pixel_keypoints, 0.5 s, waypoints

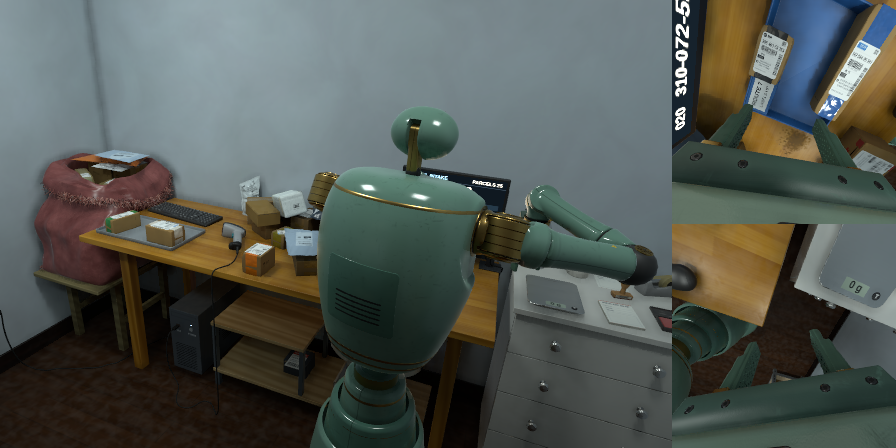R 568 126 1287, -6 93 37, 97 -3 23, 67. L 287 36 1641, -3 90 43, -21 42 -88, 80. Base. Camera 786, 6 -93 -37

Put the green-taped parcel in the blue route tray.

R696506500 L534448451535503445528488450 B499501500
